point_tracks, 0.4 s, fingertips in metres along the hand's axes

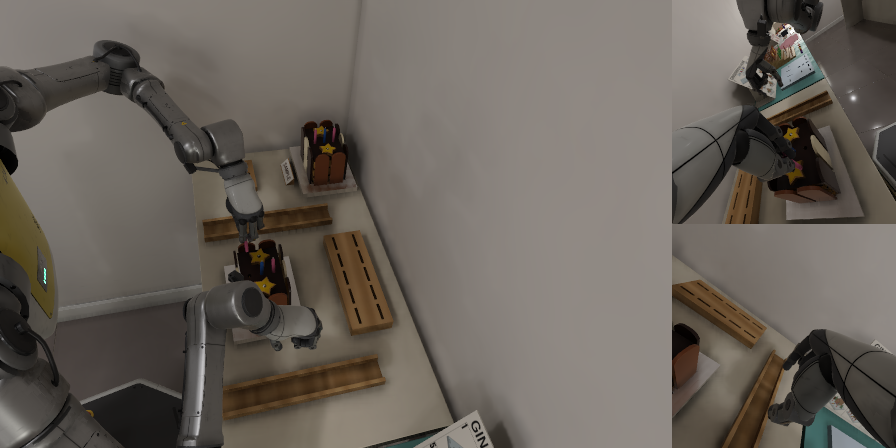R -83 243 996, -7 65 76, 97 -14 21, 38, tips 12 13 134, 16 88 135, 7 47 80, -11 43 71. L -219 25 1141, -6 67 74, -53 -65 55, 0, tips 17 -42 135, 26 -57 136, 7 -56 135, -11 -45 65. Base. Camera 1105, 8 -65 -75
0: (295.8, 309.8, 0.905)
1: (281.3, 342.0, 0.989)
2: (308.7, 336.7, 1.002)
3 thumb: (0.012, 0.013, 0.134)
4 index: (0.016, 0.088, 0.135)
5 middle: (0.007, 0.047, 0.080)
6 ring: (-0.011, 0.043, 0.071)
10: (239.2, 197.8, 1.052)
11: (241.7, 230.9, 1.146)
12: (245.3, 236.4, 1.135)
13 thumb: (0.017, -0.042, 0.135)
14 index: (0.026, -0.057, 0.136)
15 middle: (0.007, -0.056, 0.135)
16 ring: (-0.011, -0.045, 0.065)
base: (0.000, 0.000, 0.000)

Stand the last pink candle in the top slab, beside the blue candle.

0: (296.0, 310.2, 0.905)
1: (281.5, 342.3, 0.989)
2: (308.8, 337.0, 1.002)
3 thumb: (0.013, 0.013, 0.134)
4 index: (0.016, 0.089, 0.135)
5 middle: (0.006, 0.047, 0.080)
6 ring: (-0.011, 0.044, 0.071)
10: (242.4, 220.3, 1.033)
11: (244.9, 252.0, 1.127)
12: (247.7, 258.1, 1.116)
13 thumb: (0.017, -0.048, 0.133)
14 index: (0.025, -0.054, 0.134)
15 middle: (0.007, -0.054, 0.134)
